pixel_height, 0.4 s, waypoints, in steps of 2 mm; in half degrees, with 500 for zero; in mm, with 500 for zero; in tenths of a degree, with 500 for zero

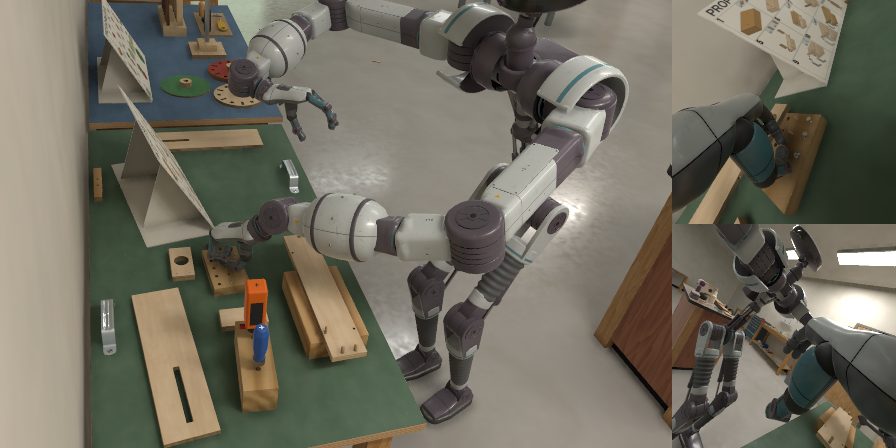R 52 853 1587, 60 77 -23, 70 -64 -31, 96, tips 21 0 153, 29 117 155, 6 117 154. L -150 1059 1190, -15 98 -10, 93 11 -35, 0, tips 24 -47 133, 27 -69 135, 9 -55 81. Base. Camera 1888, 8 60 80, 99 -13 0

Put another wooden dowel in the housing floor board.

R315127518t500500500i500500500m500501501 L227254437500500500500t500497499i500501499m500500500 B500500500
